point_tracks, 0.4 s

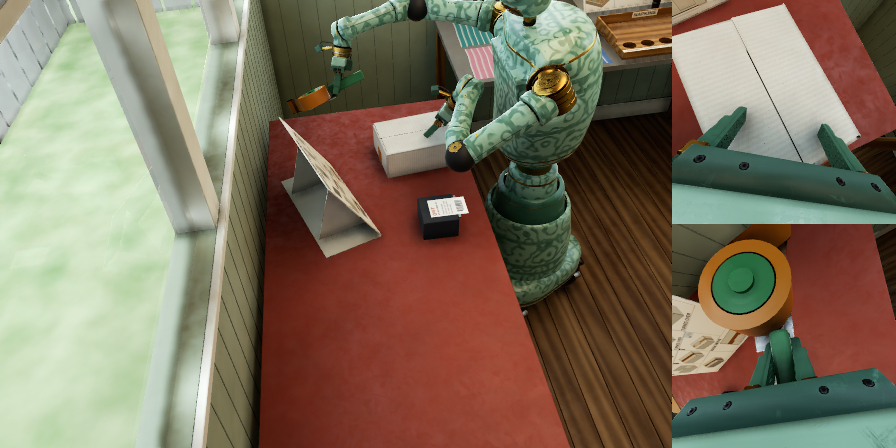R 3 -483 2137, -12 90 41, 14 -40 91, 22. L 340 -345 2071, -43 42 80, 46 -65 60, 100. Base. Camera 1353, -11 -71 -70
0: (340.0, 55.1, 2.087)
1: (334.9, 90.2, 2.118)
2: (336.5, 87.9, 2.156)
10: (452.6, 104.1, 1.975)
11: (438.6, 114.8, 2.107)
12: (426.0, 133.9, 2.035)
base: (0.000, 0.000, 0.000)

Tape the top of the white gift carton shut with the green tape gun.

0: (341.4, 46.4, 2.061)
1: (338.8, 82.1, 2.082)
2: (341.5, 81.6, 2.111)
10: (452.7, 105.2, 1.978)
11: (439.1, 116.3, 2.110)
12: (426.5, 135.2, 2.038)
